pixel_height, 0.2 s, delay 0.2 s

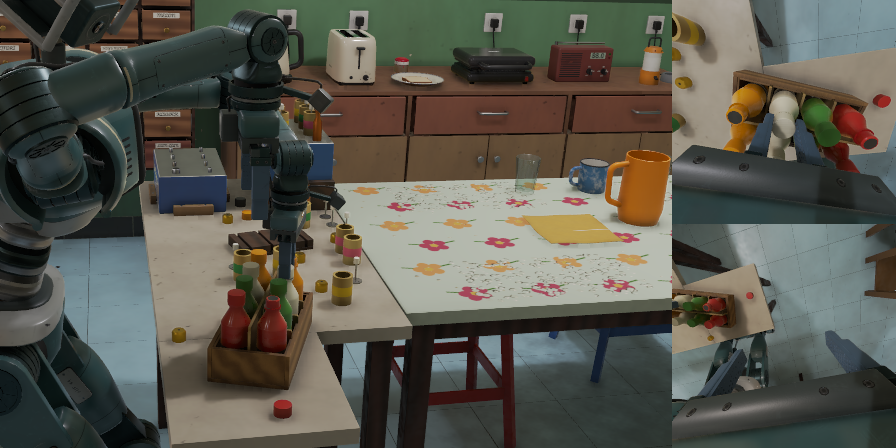R -88 410 1193, 0 100 0, 20 0 -98, 110. L -56 683 1589, -1 100 1, -13 1 -99, 29. Base. Camera 838, 2 35 94, 100 -5 0

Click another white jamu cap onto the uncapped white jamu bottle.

R253194429 L286272146500500500472 B500500500
